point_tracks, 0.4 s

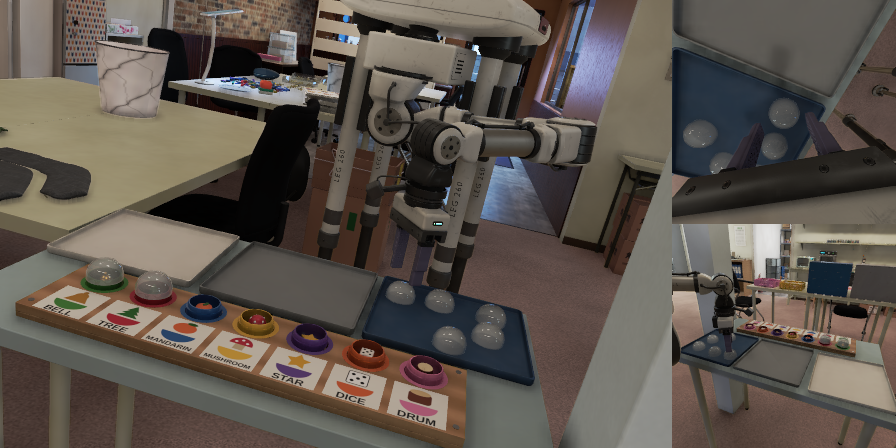R 120 78 944, -17 93 32, -36 -37 86, 59. Base. Camera 411, 17 -93 -32
0: (421.2, 202.5, 0.905)
1: (416.5, 279.0, 0.910)
2: (395.0, 258.9, 0.978)
base: (0.000, 0.000, 0.000)

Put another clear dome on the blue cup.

0: (417.8, 217.5, 0.914)
1: (412.8, 292.8, 0.920)
2: (392.5, 272.7, 0.985)
